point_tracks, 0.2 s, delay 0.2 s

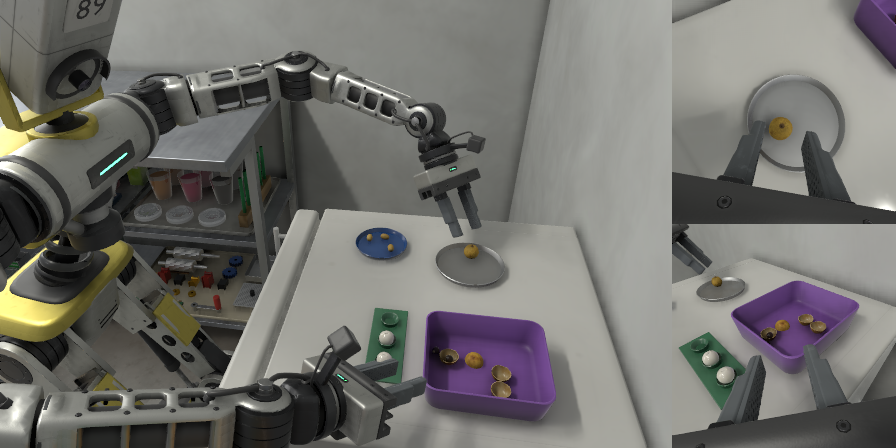R 83 192 658, 76 -2 65, 63 28 -72, 38. L 238 4 964, 36 93 1, -84 33 -44, 36. Base. Camera 1467, -3 -83 -56
0: (327.9, 399.4, 0.580)
1: (385.1, 365.5, 0.679)
2: (418.4, 388.0, 0.637)
10: (441.3, 164.2, 0.962)
11: (453.1, 230.5, 0.952)
12: (475.5, 220.5, 0.976)
base: (0.000, 0.000, 0.000)

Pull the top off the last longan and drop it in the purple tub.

0: (327.9, 399.3, 0.580)
1: (385.1, 365.5, 0.679)
2: (418.4, 387.9, 0.637)
10: (442.5, 167.3, 0.963)
11: (454.4, 233.5, 0.953)
12: (476.7, 223.3, 0.977)
